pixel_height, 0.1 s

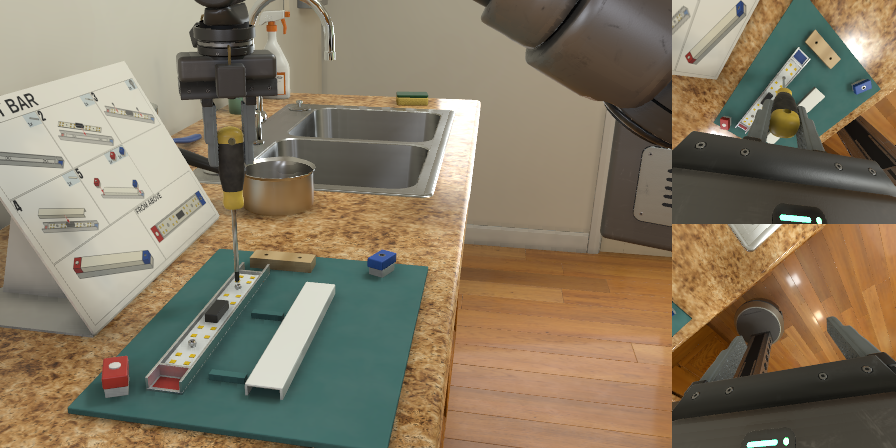R 333 114 1261, 0 100 0, 56 0 83, 110. L -128 226 838, 0 100 1, 97 0 26, 31. Camera 427, 0 35 94, 100 0 0

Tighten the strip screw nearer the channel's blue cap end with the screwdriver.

R529026312 L230152202500441500469
